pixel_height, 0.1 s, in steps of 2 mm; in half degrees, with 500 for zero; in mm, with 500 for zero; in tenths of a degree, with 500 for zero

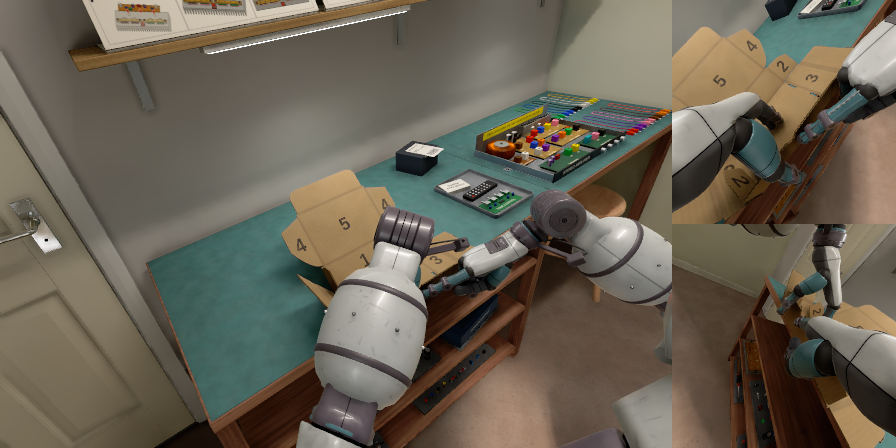R 232 634 586, -20 98 0, -98 -20 -5, 0, tips 34 100 109, 38 176 121, 7 48 82. L 77 598 566, 2 99 -14, 14 -15 -98, 99, tips 25 -10 156, 30 -130 153, 6 -130 155. Base. Camera 1431, -6 56 83, 99 11 0

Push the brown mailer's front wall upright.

R470298398500500500500t501500500i499501499m500501499 L402303413495500498476t503479498i500501500m500509502 B500500500
